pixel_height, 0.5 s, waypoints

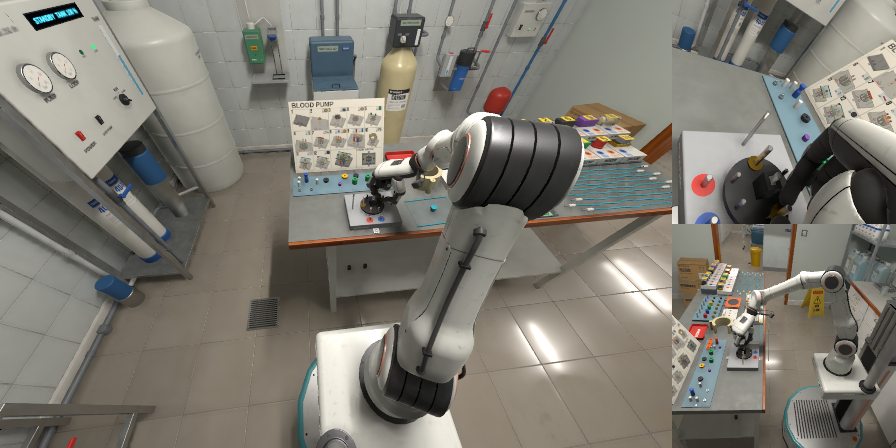R 178 603 622, -1 100 2, -81 -2 59, 4, tips 24 47 155, 25 82 158, 9 64 89, -14 60 79, -31 59 72. Base. Camera 671, 0 77 64, 100 0 0

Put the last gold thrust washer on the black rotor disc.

R381200056500500500496t501506498i501494497m500499500r500500500l501500500 B500500500
